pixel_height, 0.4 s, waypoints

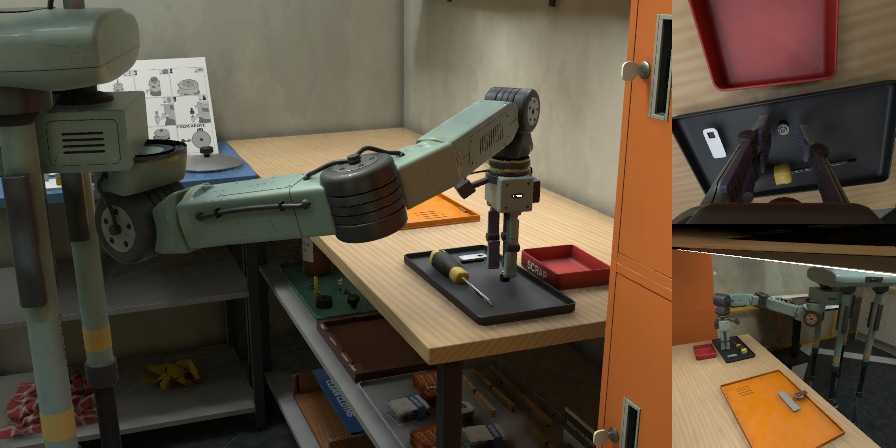R 264 445 1255, 0 100 0, 13 0 -99, 34. Base. Camera 482, -1 29 96, 100 2 0

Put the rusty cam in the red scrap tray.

R504242068
